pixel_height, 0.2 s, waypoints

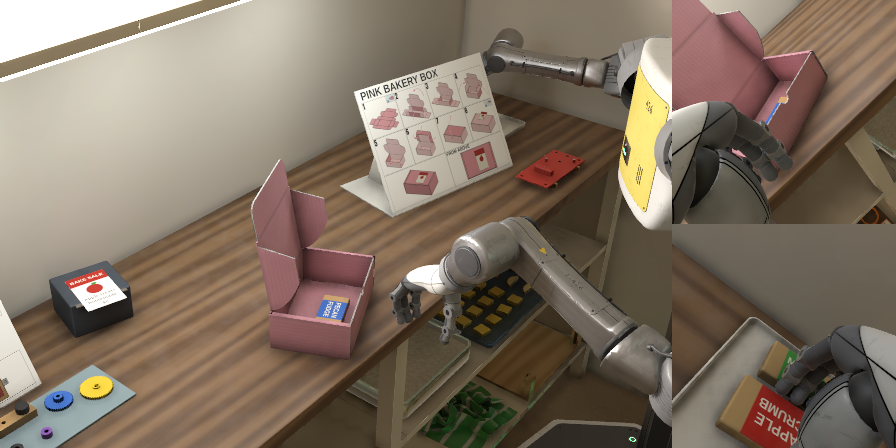R 379 1033 2367, 0 100 0, -78 0 62, 64, tips 12 11 134, 25 91 136, 6 91 135, -11 91 131. L 175 931 1219, 0 100 0, 65 0 -76, 64, tips 12 -11 133, 25 -91 135, 6 -91 136, -11 -91 131. Base. Camera 1063, 1 52 86, 100 -2 0

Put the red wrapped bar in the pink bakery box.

R462108024500500500499t500500500i500500499m500500500r500500500 L429323132500500500501t500499500i500500500m500501499r500500500 B500500500
